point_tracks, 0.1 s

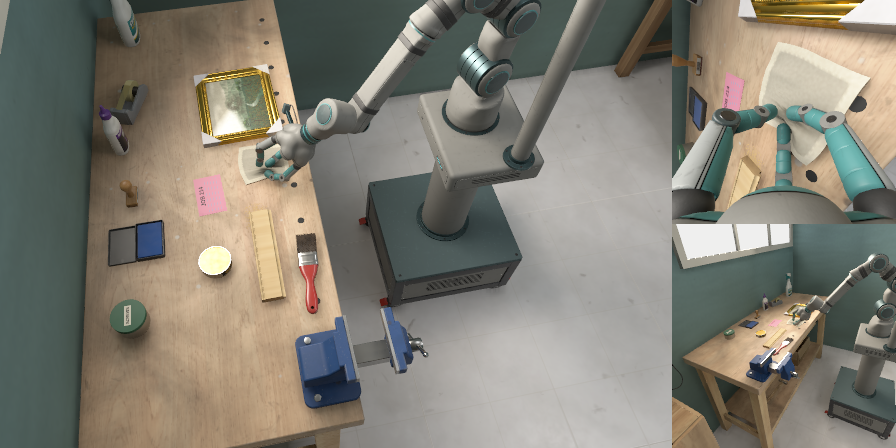R -194 -165 1535, -68 37 64, 74 37 56, 18, tips 0 -21 179, 13 7 179, -18 10 179. Camera 2130, 0 -52 -85
0: (292.9, 145.2, 1.458)
1: (260.9, 161.7, 1.524)
2: (271.8, 167.6, 1.546)
3: (0.000, -0.021, 0.179)
4: (0.013, 0.007, 0.179)
5: (-0.018, 0.010, 0.179)

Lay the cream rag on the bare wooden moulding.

0: (292.9, 145.8, 1.460)
1: (262.2, 162.9, 1.529)
2: (270.6, 167.4, 1.545)
3: (0.000, -0.015, 0.179)
4: (0.008, 0.005, 0.179)
5: (-0.014, 0.008, 0.179)
